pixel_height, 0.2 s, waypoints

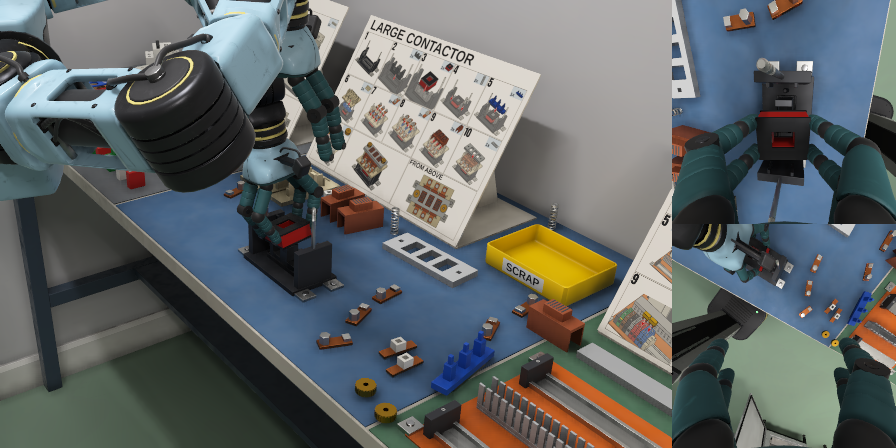R -55 391 968, -1 100 0, 92 1 -39, 112, tips 19 -66 131, 19 66 131, -19 66 131, -19 -66 131. L -59 604 1140, 19 98 -4, -79 13 -60, 45, tips 19 30 130, 19 -32 131, -19 -31 131, -19 30 131. Base. Camera 681, 1 47 88, 100 -3 0

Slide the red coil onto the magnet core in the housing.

R281134290499500499500t500500500i500500500m500500500r500500500 L284229067500500500485t500475492i500539483m500540483r500462483
